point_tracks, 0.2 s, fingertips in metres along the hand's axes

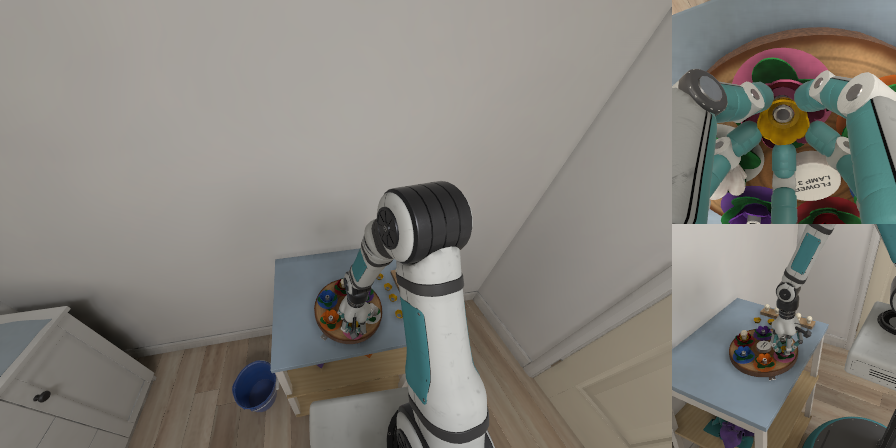R 66 367 829, 0 78 63, -48 -55 68, 33, tips 0 -25 147, 24 -8 147, 14 19 147, -15 20 146, -23 -7 147. Base. Camera 873, 0 -77 -63
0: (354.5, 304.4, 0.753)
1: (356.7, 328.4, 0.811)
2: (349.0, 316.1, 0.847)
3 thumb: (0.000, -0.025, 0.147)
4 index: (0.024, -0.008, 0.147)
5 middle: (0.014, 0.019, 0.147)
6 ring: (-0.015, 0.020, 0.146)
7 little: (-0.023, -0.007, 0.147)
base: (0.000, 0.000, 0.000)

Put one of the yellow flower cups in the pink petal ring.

0: (354.5, 304.6, 0.754)
1: (355.6, 326.8, 0.816)
2: (350.0, 317.8, 0.843)
3 thumb: (0.000, -0.022, 0.145)
4 index: (0.019, -0.007, 0.145)
5 middle: (0.012, 0.016, 0.146)
6 ring: (-0.014, 0.019, 0.146)
7 little: (-0.020, -0.006, 0.146)
